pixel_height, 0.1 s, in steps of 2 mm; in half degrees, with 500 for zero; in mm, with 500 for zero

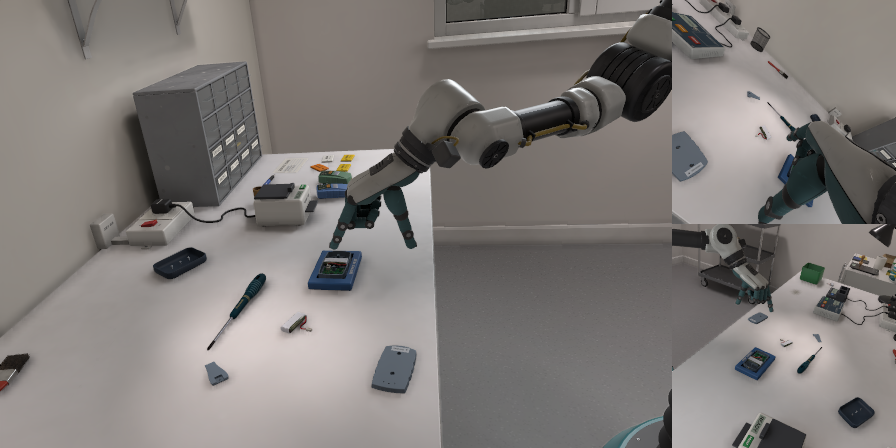R 22 367 694, -7 100 2, -100 -7 2, 72, tips 15 -12 123, 15 106 124, 6 44 75, -10 40 66, -21 39 60. Camera 1249, -4 43 90, 100 9 0

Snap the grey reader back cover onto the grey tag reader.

R375252449499499496499t500500500i500500500m500499501r500500500l500500501
